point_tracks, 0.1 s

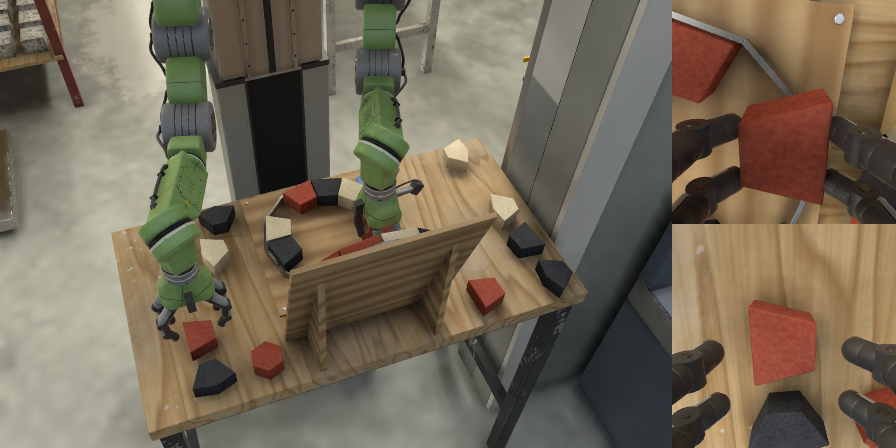R -255 175 1255, 0 64 77, 94 -26 22, 69, tips 18 -43 147, 18 42 146, -18 43 146, -18 -43 147. L 80 34 1363, 1 64 77, 39 71 -59, 47, tips 18 31 146, 18 -32 146, -18 -32 146, -18 31 146. Base. Camera 1161, 0 -64 -77
0: (183.8, 281.1, 1.163)
1: (170.9, 326.1, 1.246)
2: (219.0, 311.7, 1.265)
3: (0.018, -0.043, 0.147)
4: (0.018, 0.042, 0.146)
5: (-0.018, 0.043, 0.146)
6: (-0.018, -0.043, 0.147)
10: (377.7, 199.9, 1.271)
11: (382.8, 252.3, 1.344)
12: (368.6, 228.1, 1.383)
13: (0.018, 0.031, 0.146)
14: (0.018, -0.032, 0.146)
15: (-0.018, -0.032, 0.146)
16: (-0.018, 0.031, 0.146)
base: (0.000, 0.000, 0.000)

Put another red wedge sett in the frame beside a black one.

0: (183.6, 280.9, 1.163)
1: (170.7, 325.9, 1.246)
2: (219.0, 311.5, 1.265)
4: (0.018, 0.043, 0.146)
5: (-0.018, 0.042, 0.146)
10: (341.3, 202.6, 1.268)
11: (341.1, 253.2, 1.344)
12: (341.1, 232.5, 1.377)
13: (0.018, 0.011, 0.140)
14: (0.018, -0.001, 0.135)
15: (-0.018, -0.001, 0.135)
16: (-0.018, 0.002, 0.136)
